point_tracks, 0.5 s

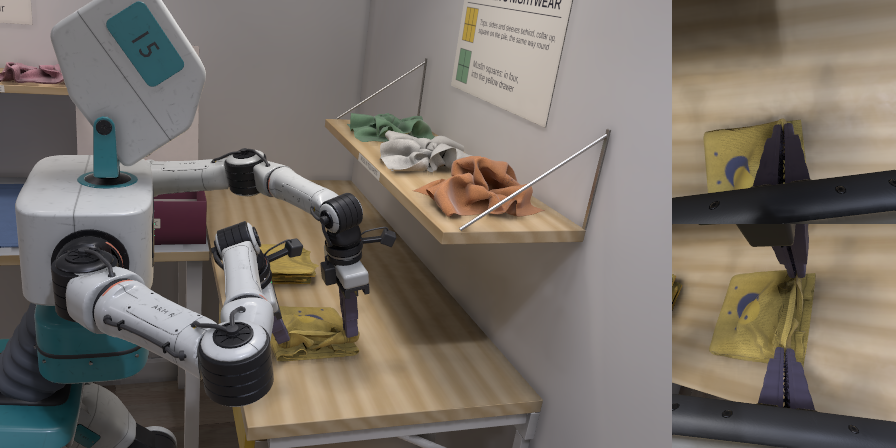R -105 210 1249, 22 69 69, 26 64 -72, 3. L 29 206 1292, 7 87 48, 30 44 -85, 3. Base. Camera 1504, 9 -93 -36
0: (261.6, 294.5, 1.166)
1: (279.0, 328.5, 1.257)
2: (281.4, 337.7, 1.240)
10: (345.6, 276.8, 1.235)
11: (351.5, 330.8, 1.282)
12: (347.7, 324.1, 1.302)
base: (0.000, 0.000, 0.000)

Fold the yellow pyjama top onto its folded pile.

0: (261.6, 297.7, 1.167)
1: (278.6, 331.7, 1.258)
2: (280.9, 340.8, 1.242)
10: (345.2, 280.0, 1.238)
11: (351.2, 334.1, 1.285)
12: (347.7, 327.5, 1.304)
